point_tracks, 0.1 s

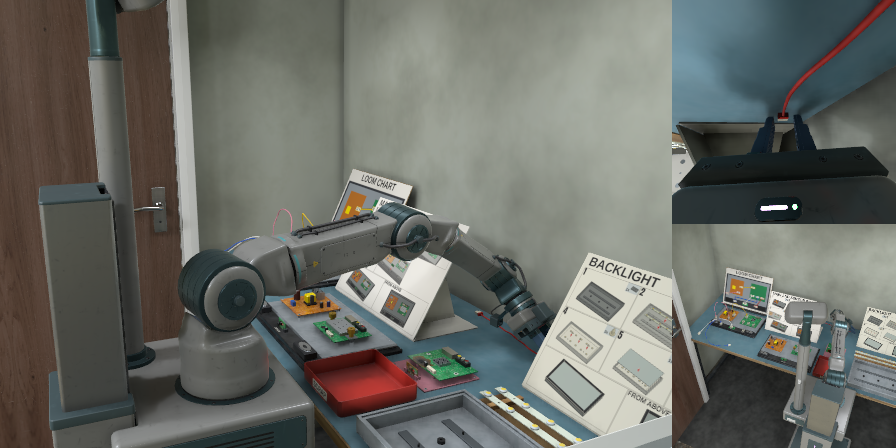R 487 289 1364, 51 78 -36, 72 -16 68, 27. Base. Camera 1431, 0 -97 -23
0: (524.3, 310.1, 1.407)
1: (553.3, 359.1, 1.348)
2: (563.5, 352.5, 1.380)
base: (0.000, 0.000, 0.000)

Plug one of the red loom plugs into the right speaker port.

0: (524.0, 310.2, 1.406)
1: (553.9, 358.6, 1.350)
2: (562.4, 353.2, 1.377)
